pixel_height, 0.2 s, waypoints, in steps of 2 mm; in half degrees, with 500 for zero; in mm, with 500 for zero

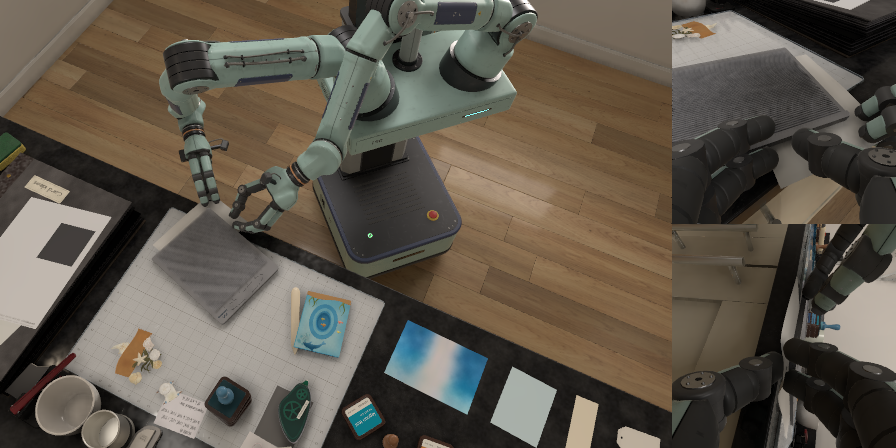R -302 1243 702, 30 17 -94, 5 -99 -16, 0, tips 0 -9 178, 15 8 179, -15 9 179. L -213 1212 627, -78 50 -38, -47 -6 88, 12, tips 0 18 177, 15 -17 178, -15 -16 178. Camera 2149, 2 89 45, 100 -3 0

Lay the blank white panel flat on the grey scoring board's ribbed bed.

R209197453t500517492i500486494m500486494 L235221469500500500499t500500500i500501500m500500500
